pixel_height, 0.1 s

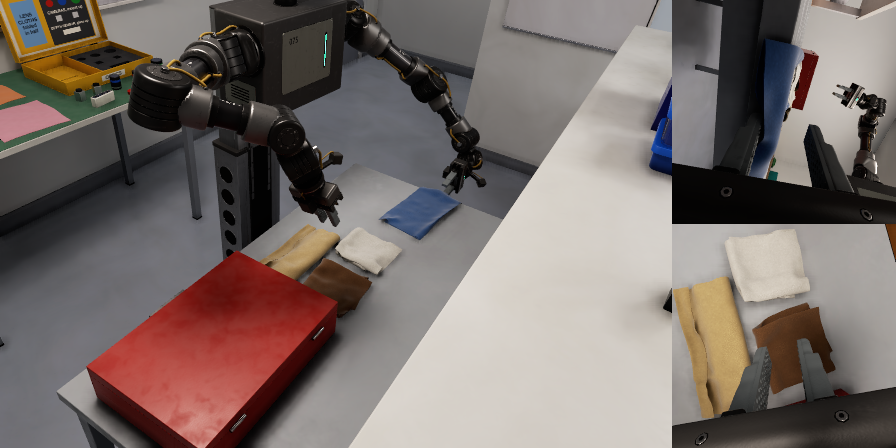R 33 730 987, 36 90 24, 80 -17 -58, 27. L 430 928 1453, -56 11 -82, -6 -99 -9, 42. Base. Camera 941, 4 60 80, 100 -7 0

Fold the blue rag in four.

R328218211500500500500 L444188017502500499498 B500500500
